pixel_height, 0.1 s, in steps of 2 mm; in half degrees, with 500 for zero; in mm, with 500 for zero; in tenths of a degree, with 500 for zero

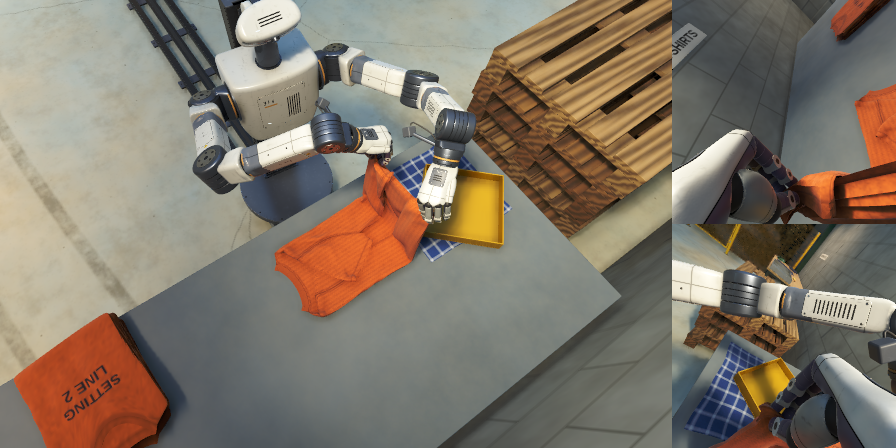R 122 906 605, 19 98 7, 91 -20 36, 2, tips 14 34 125, 21 51 126, 2 50 127, -13 48 122, -27 49 109. L 243 906 426, 15 95 -27, 48 17 86, 1, tips 15 -35 126, 22 -51 126, 3 -52 126, -12 -47 121, -28 -48 110. Base. Camera 2006, 2 91 40, 100 -2 0

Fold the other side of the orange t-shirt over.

R364160547499499504498t503521493i499488495m502492496r500500500l500500500 L416222547499499502499t502478492i498513495m501507496r500499500l500499500 B500500500
